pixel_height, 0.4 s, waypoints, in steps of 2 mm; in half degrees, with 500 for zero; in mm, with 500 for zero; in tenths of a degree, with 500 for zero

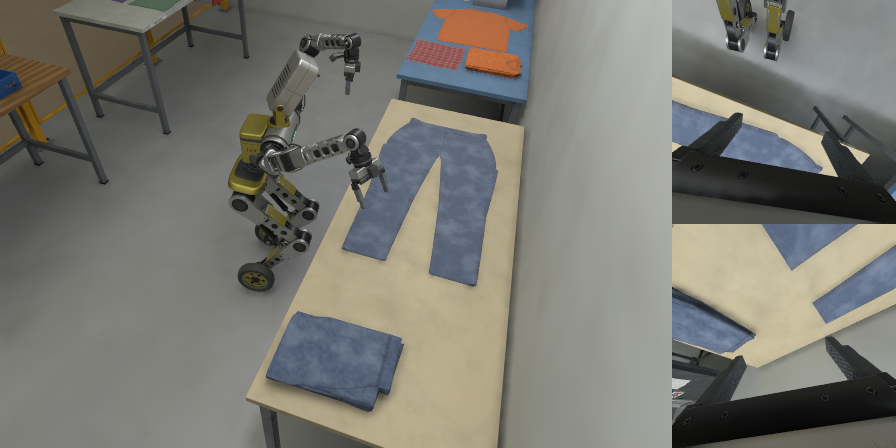R 179 1052 1161, 38 85 -36, 69 0 72, 110. L 110 1086 1965, 0 100 0, 15 0 99, 110. Base. Camera 2205, 3 72 70, 100 -4 0

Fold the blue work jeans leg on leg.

R374196577500500500500 L348085559 B574504563
